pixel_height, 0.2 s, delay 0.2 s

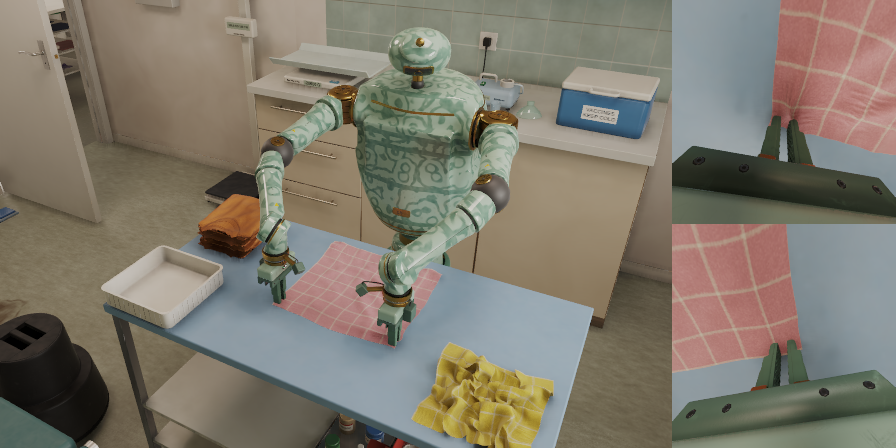R -168 988 1238, 0 100 -1, -49 -1 -87, 11. L 125 987 1072, -1 100 0, 48 1 88, 11. Base. Camera 1001, -1 52 85, 100 2 0

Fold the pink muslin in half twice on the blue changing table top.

R280296010501500500494 L394337009501500499494 B500500500
